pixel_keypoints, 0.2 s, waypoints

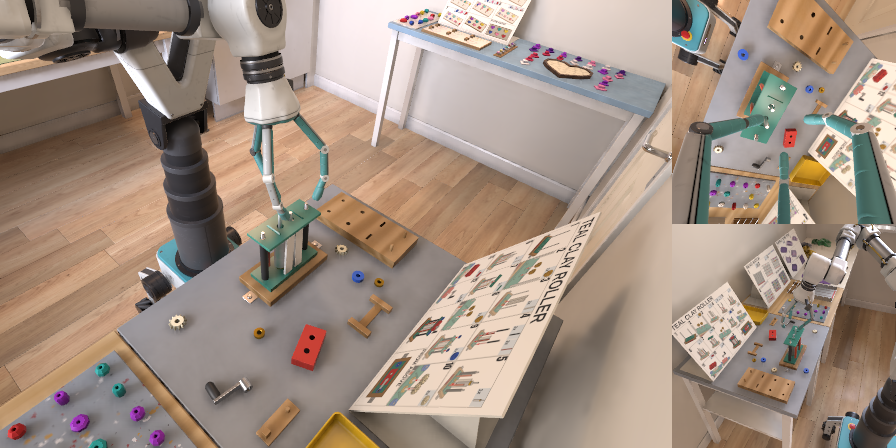R -75 -40 660, 13 83 53, 75 27 -61, 70, tips 0 -41 200, 36 20 200, -36 21 200. Base. Camera 637, 10 -72 -69

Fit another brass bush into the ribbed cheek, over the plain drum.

R438367462438461460465477481t500512500i489494500m510494500 B500500500
